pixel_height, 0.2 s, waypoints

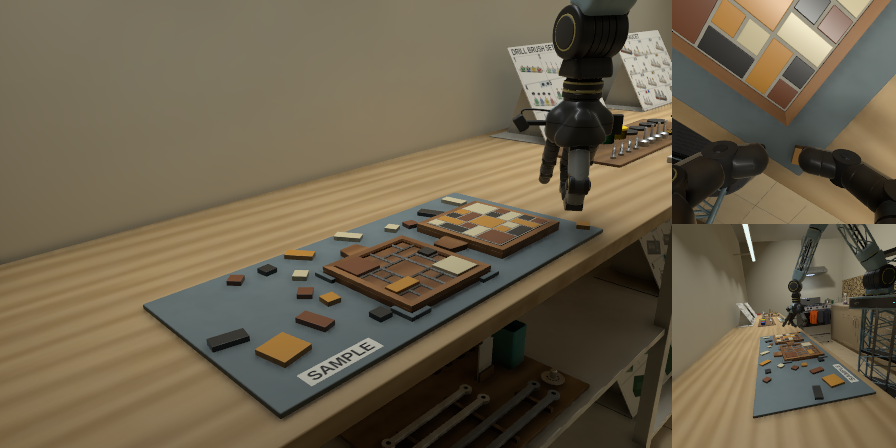R 386 317 920, -1 100 0, 25 0 97, 24, tips 0 -25 157, 30 122 159, 0 22 160, -30 125 157. Camera 376, -1 35 94, 100 3 0

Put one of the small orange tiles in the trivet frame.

R580204051501513499499t500500500i500504496m500500500r500500500
